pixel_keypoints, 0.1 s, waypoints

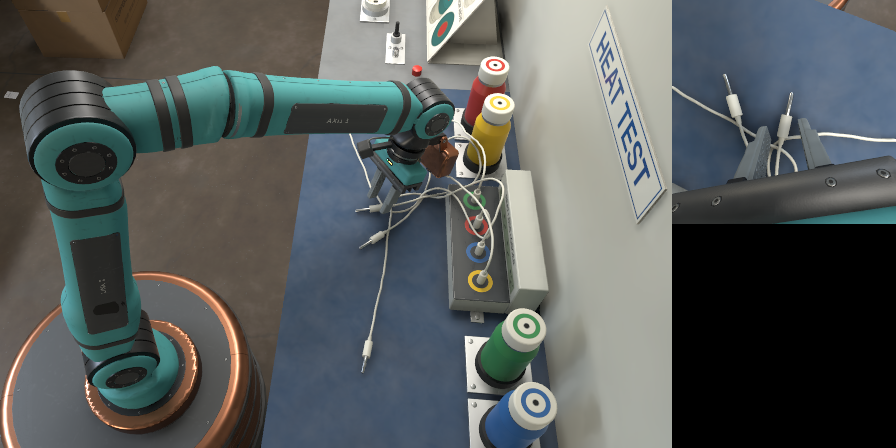R 89 -49 1086, -29 68 68, -53 -70 48, 35. Camera 906, -1 -56 -83

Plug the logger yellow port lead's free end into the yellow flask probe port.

R563403511549483511535455510
